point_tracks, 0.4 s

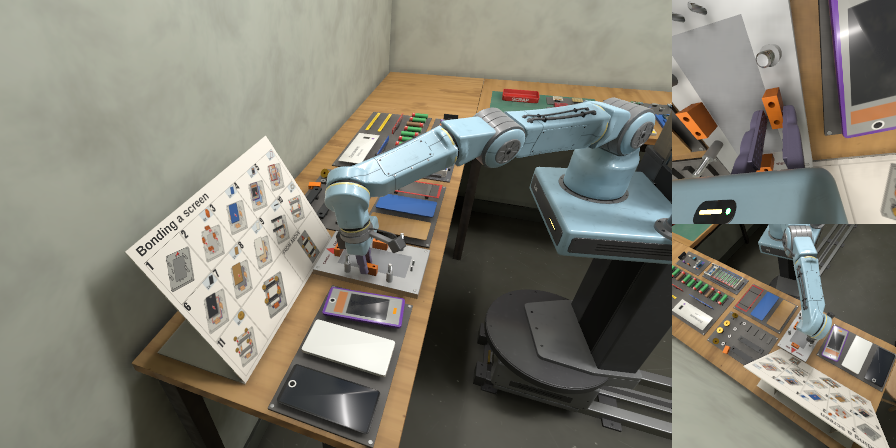R 62 94 852, 21 82 54, -35 58 -74, 20. Base. Camera 619, -3 -80 -60
0: (353.6, 221.2, 0.787)
1: (366.1, 260.1, 0.867)
2: (360.7, 272.1, 0.837)
base: (0.000, 0.000, 0.000)

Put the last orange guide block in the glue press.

0: (353.8, 210.6, 0.772)
1: (366.4, 251.1, 0.851)
2: (361.0, 263.0, 0.822)
